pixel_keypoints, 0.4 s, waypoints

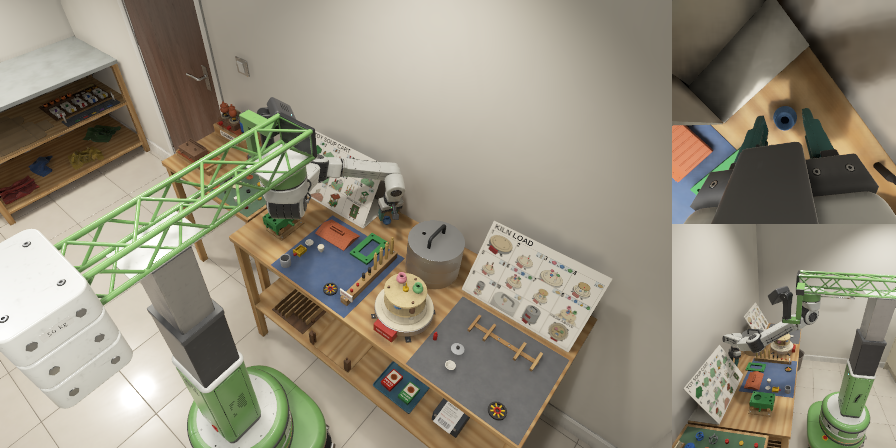R 225 -37 2084, -5 51 86, 95 -24 20, 51. Base. Camera 2305, -4 -71 -71

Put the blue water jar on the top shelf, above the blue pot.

R554471511542496510557490510 B500500501
